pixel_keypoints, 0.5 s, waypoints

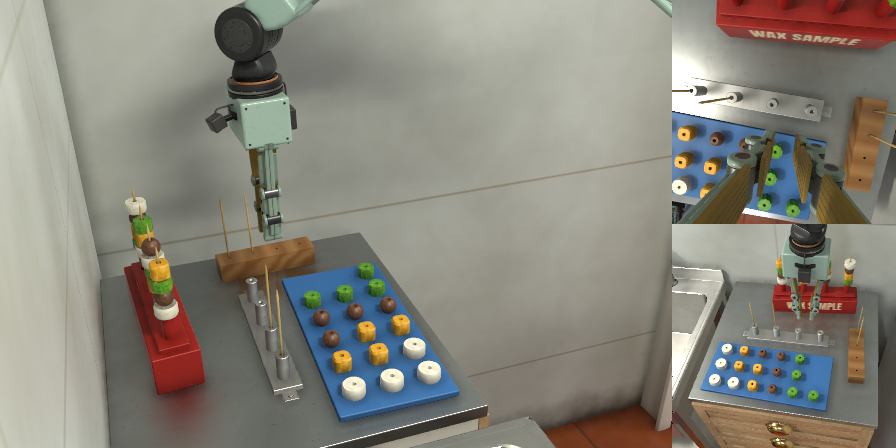R -118 -2 1294, 5 89 45, -33 -41 85, 26. Camera 1689, -3 -88 -47

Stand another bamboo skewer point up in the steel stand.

R398339604408433601402419601
